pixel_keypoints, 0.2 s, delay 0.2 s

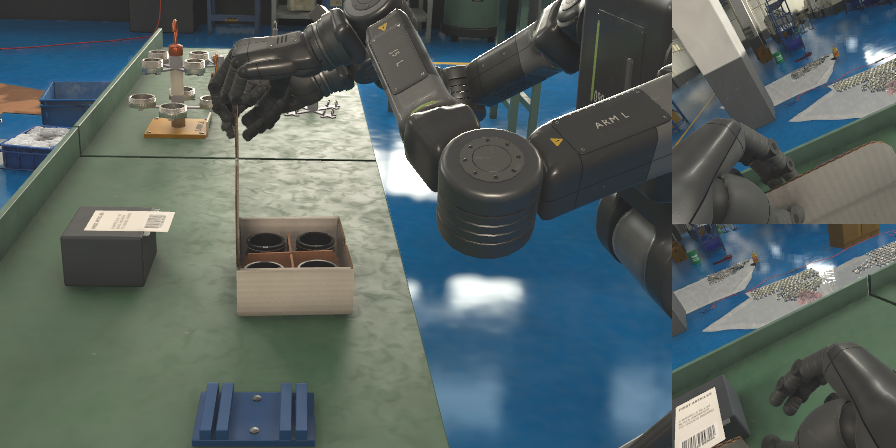R -144 -142 1351, -53 78 -34, -76 -26 60, 24, tips 14 27 124, 24 66 126, 6 66 125, -10 40 66, -21 39 59. L -123 -141 1140, -41 74 53, 91 34 24, 12, tips 15 -33 124, 24 -61 126, 6 -60 126, -9 -41 66, -21 -39 59. Base. Camera 548, 3 -93 -37

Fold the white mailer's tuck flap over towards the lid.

R447272500t500500500i500500500m500500500r500500500l500500500 L448216503413338499400328502t500492500i500510500m500509500r500500499l500500500 B500500500
